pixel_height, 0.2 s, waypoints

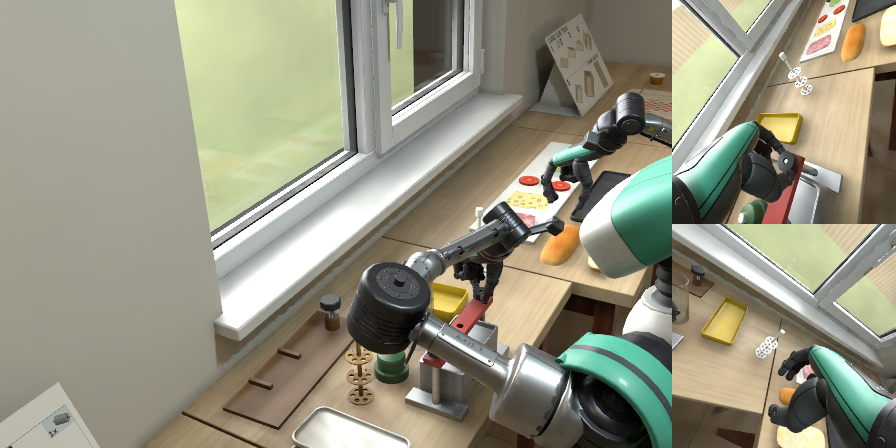R 423 662 1343, 0 100 -1, -69 1 72, 44, tips 15 18 124, 23 76 125, 6 77 125, -10 40 66, -22 39 60. L 228 765 1175, -2 100 -1, 26 0 -97, 10, tips 14 -34 122, 14 -71 124, 7 -45 62, -10 -43 55, -22 -42 51. Base. Camera 897, -3 46 89, 100 6 0

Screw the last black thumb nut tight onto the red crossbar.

R565198236501501500499t500501500i500499500m500499500r500500500l500500500 L476291134499499499502t500502500i500498500m500500500r500501500l501501501 B500500500
